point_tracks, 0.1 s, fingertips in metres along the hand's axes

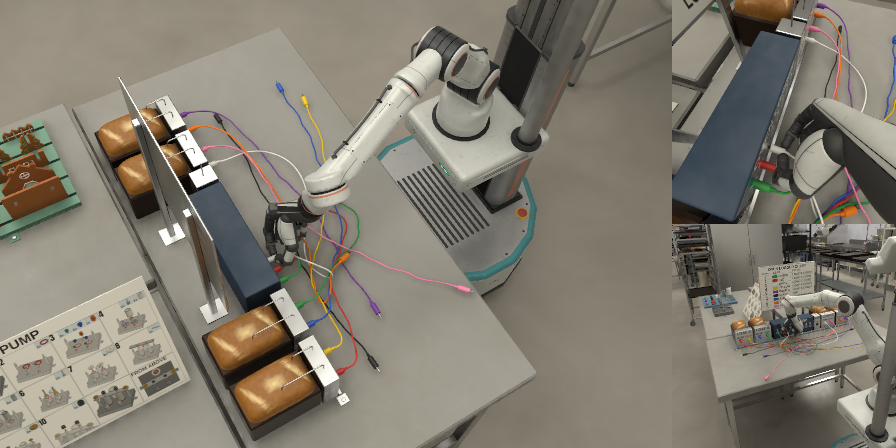R -144 86 1728, -19 88 43, -44 -47 76, 2, tips 24 49 154, 26 80 157, 9 64 89, -15 61 79, -32 59 72. Base. Camera 1583, 4 -51 -86
0: (283.1, 214.5, 1.676)
1: (277.0, 261.0, 1.720)
2: (273.5, 256.4, 1.736)
3 thumb: (0.024, 0.049, 0.154)
4 index: (0.026, 0.080, 0.157)
5 middle: (0.009, 0.064, 0.089)
6 ring: (-0.015, 0.061, 0.079)
7 little: (-0.032, 0.059, 0.072)
base: (0.000, 0.000, 0.000)

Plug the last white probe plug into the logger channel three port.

0: (288.2, 214.2, 1.682)
1: (280.4, 261.3, 1.720)
2: (275.8, 255.1, 1.743)
3 thumb: (0.024, 0.044, 0.155)
4 index: (0.025, 0.087, 0.157)
5 middle: (0.009, 0.063, 0.094)
6 ring: (-0.015, 0.061, 0.083)
7 little: (-0.031, 0.059, 0.075)
